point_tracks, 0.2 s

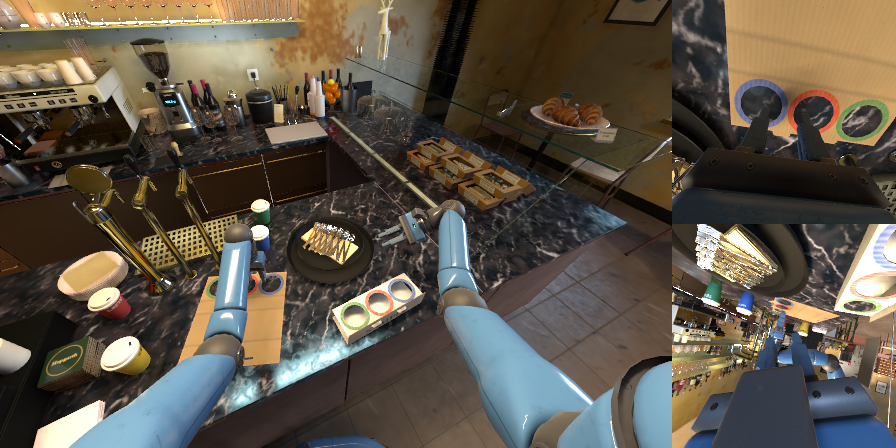R 162 54 812, -86 41 31, 30 89 -35, 23. L -283 192 863, 0 70 71, -100 5 -5, 40. Base. Head -5 43. Camera 1716, 0 -72 -69
0: (417.9, 224.7, 0.775)
1: (381.1, 233.3, 0.820)
2: (385.7, 245.0, 0.805)
10: (246.9, 256.5, 0.777)
11: (247.1, 277.3, 0.861)
12: (264.2, 276.2, 0.864)
base: (0.000, 0.000, 0.000)
head: (-0.080, 0.759)

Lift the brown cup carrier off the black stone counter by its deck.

0: (420.2, 222.5, 0.772)
1: (382.9, 230.6, 0.817)
2: (387.0, 242.1, 0.798)
10: (245.5, 253.4, 0.787)
11: (245.6, 275.1, 0.868)
12: (262.6, 274.0, 0.872)
